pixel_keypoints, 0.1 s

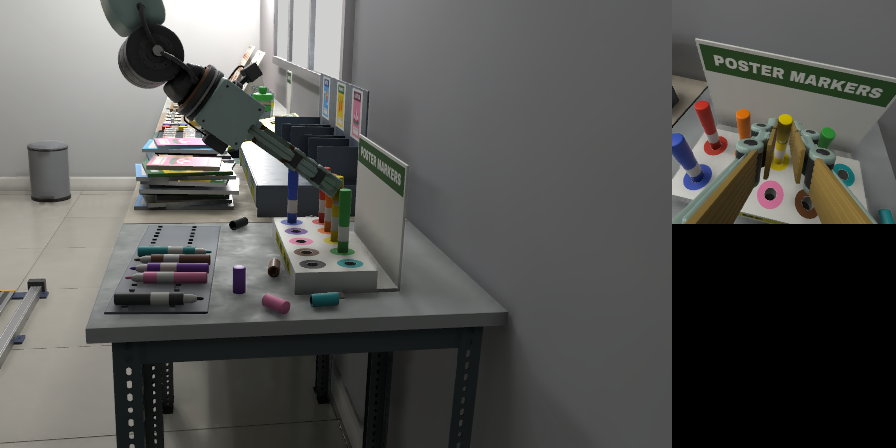R -20 -74 1154, 76 52 40, 30 27 -92, 18. Base. Camera 388, 4 -96 -27

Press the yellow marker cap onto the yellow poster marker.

R431383503485441496489445510 B500500500
